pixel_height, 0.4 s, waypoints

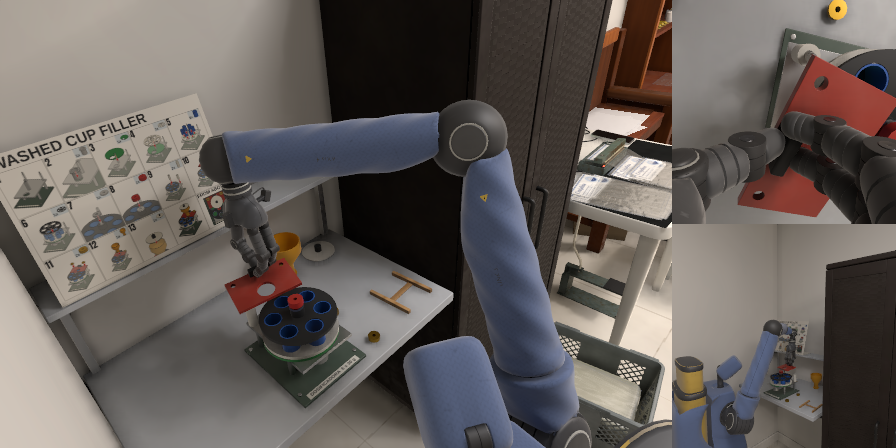R -242 618 822, 5 100 -7, 79 -8 -61, 0, tips 0 -11 175, 15 7 175, -15 14 178. Base. Camera 838, -5 54 84, 100 10 0

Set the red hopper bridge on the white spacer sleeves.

R261262219491484496500t500514493i500494498m500481492
